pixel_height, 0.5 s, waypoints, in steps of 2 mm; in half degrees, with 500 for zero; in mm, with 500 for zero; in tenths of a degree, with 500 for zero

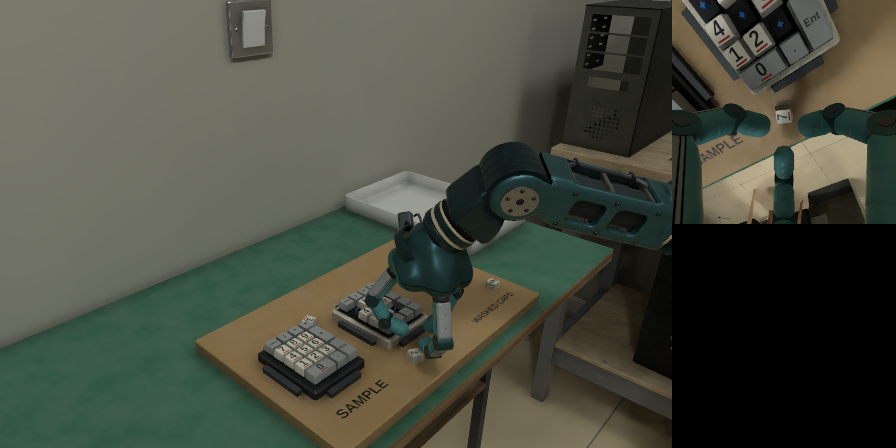R 105 439 593, -6 100 5, 95 7 -29, 27, tips 0 -22 137, 19 11 136, -19 11 136. Base. Camera 1350, 0 43 91, 100 0 0

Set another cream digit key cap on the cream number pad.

R417355442500499500499t500501500i500500500m500500500 B500500500
